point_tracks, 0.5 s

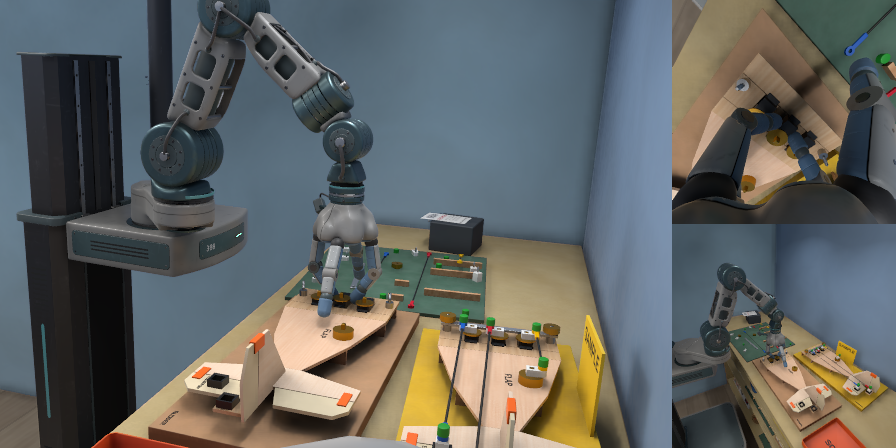R 13 118 1144, -3 98 21, 96 9 -27, 18, tips 0 -17 158, 109 0 150, 0 20 158, -109 0 149. Base. Camera 1254, 4 -97 -24
0: (344.6, 223.3, 1.118)
1: (331.7, 290.1, 1.149)
2: (353.1, 292.6, 1.138)
3: (0.000, -0.017, 0.158)
4: (0.109, 0.000, 0.150)
5: (0.000, 0.020, 0.158)
6: (-0.109, 0.000, 0.149)
base: (0.000, 0.000, 0.000)

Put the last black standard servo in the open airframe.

0: (344.7, 222.6, 1.118)
1: (330.0, 289.2, 1.150)
2: (355.1, 292.2, 1.137)
3: (0.000, -0.021, 0.157)
5: (0.000, 0.023, 0.158)
